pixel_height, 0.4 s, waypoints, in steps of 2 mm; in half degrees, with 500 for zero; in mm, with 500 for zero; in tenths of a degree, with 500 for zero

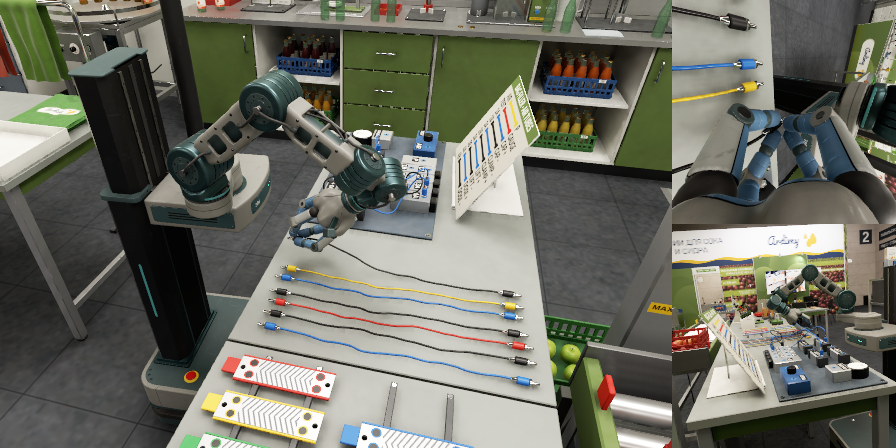R -92 652 870, -74 65 20, -26 -54 80, 13, tips 0 -20 157, 11 0 154, 0 12 154, -19 0 157. Base. Camera 1584, 0 59 81, 100 1 0

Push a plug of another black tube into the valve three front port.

R322192499485515456487t500512495i491500496m500491495r517500492 B500500500
